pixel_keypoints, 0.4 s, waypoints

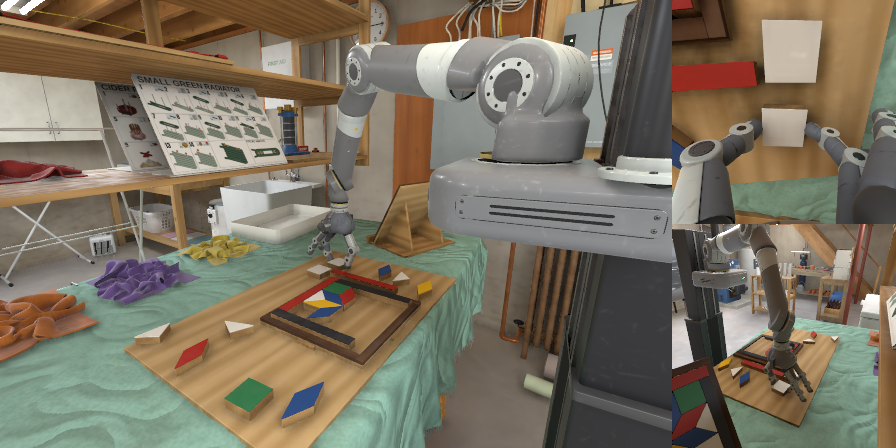R 10 123 1183, -1 96 28, -73 -20 66, 56, tips 0 -41 176, 30 116 164, 0 38 178, -30 117 163. Base. Camera 1259, -2 -97 -26

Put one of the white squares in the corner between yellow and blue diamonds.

R501491489508544494495538486t500502499i500498502m500496499r500497502 B500500500
